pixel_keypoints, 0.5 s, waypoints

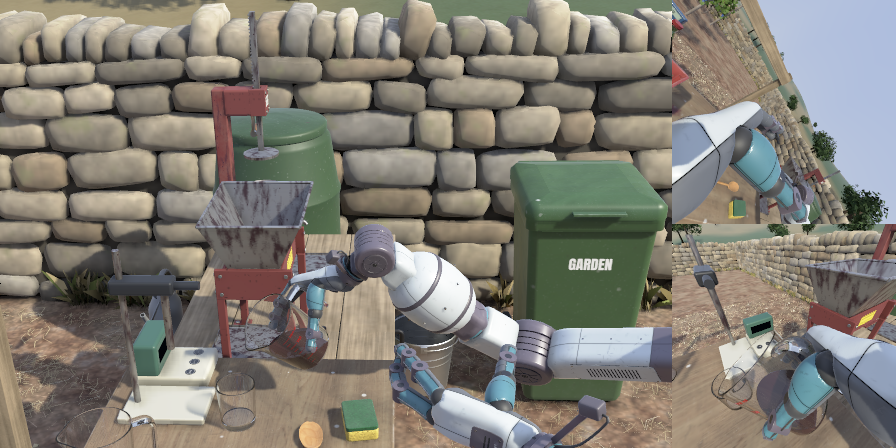R -90 225 1656, -36 93 2, -62 -26 74, 103, tips 21 -8 153, 30 116 155, 5 116 155. L 160 178 1059, -4 -50 86, 100 -3 3, 119, tips 21 13 152, 30 -130 154, 6 -130 154. Camera 1012, -3 -92 -39

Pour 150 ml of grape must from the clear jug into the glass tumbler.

R472584497469679503440651497t501535504i500471500m500483499 L634793500
